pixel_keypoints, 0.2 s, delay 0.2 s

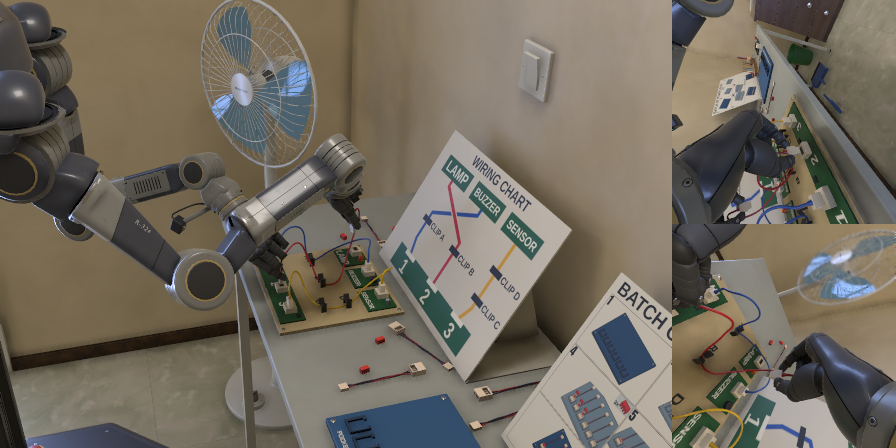R 32 -6 1447, 42 67 61, -45 -43 78, 2, tips 15 36 124, 16 61 126, 7 45 65, -10 43 58, -21 41 52. L -107 89 1413, 58 63 52, -29 -44 85, 3, tips 15 -34 125, 16 -59 126, 6 -45 64, -10 -43 58, -22 -41 53. Base. Camera 814, 1 -88 -48

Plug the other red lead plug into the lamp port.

R489428500517497502513491498t501508498i502491498m500500500r500500500l500500500 L397516505441568501443574504t501491498i501509498m500500500r500500500l500500500 B500500500
